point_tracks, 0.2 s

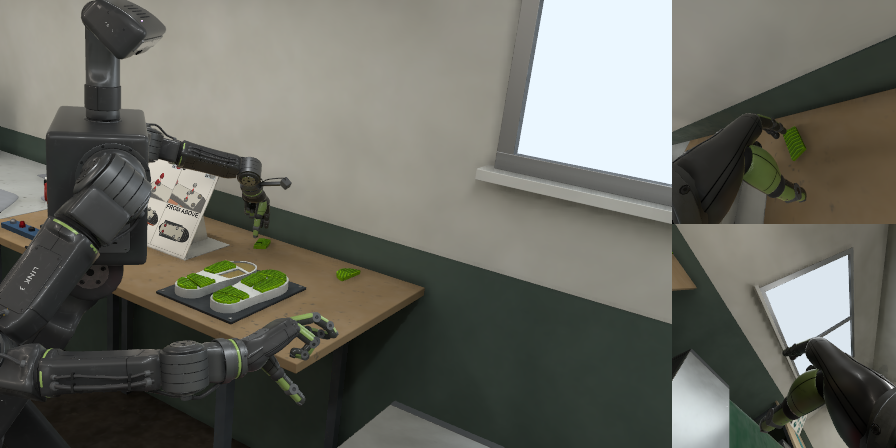R -36 224 1143, 74 54 40, 40 -83 39, 96, tips 15 -11 123, 24 102 125, 7 104 125, -10 40 66, -22 39 60. L -227 14 2135, -9 95 29, -13 28 -95, 87, tips 15 4 125, 24 -98 126, 7 -98 125, -10 -40 67, -21 -39 60. Base. Camera 1545, 9 -95 -30
0: (253.2, 327.0, 1.095)
1: (297.1, 396.9, 1.120)
2: (327.0, 330.9, 1.165)
3: (0.015, -0.011, 0.123)
4: (0.024, 0.102, 0.125)
5: (0.007, 0.104, 0.125)
6: (-0.010, 0.040, 0.066)
7: (-0.022, 0.039, 0.060)
10: (261.0, 188.6, 2.101)
11: (254.5, 232.7, 2.084)
12: (262.9, 222.6, 2.186)
13: (0.015, 0.004, 0.125)
14: (0.024, -0.098, 0.126)
15: (0.007, -0.098, 0.125)
16: (-0.010, -0.040, 0.067)
17: (-0.021, -0.039, 0.060)
base: (0.000, 0.000, 0.000)

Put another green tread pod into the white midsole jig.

0: (253.3, 327.0, 1.095)
1: (297.3, 396.9, 1.120)
2: (327.1, 330.9, 1.165)
4: (0.024, 0.103, 0.125)
5: (0.006, 0.105, 0.125)
7: (-0.021, 0.040, 0.059)
10: (263.5, 187.3, 2.137)
11: (258.0, 230.8, 2.123)
12: (264.6, 220.4, 2.224)
14: (0.023, -0.097, 0.125)
15: (0.007, -0.098, 0.126)
16: (-0.010, -0.041, 0.066)
17: (-0.021, -0.039, 0.059)
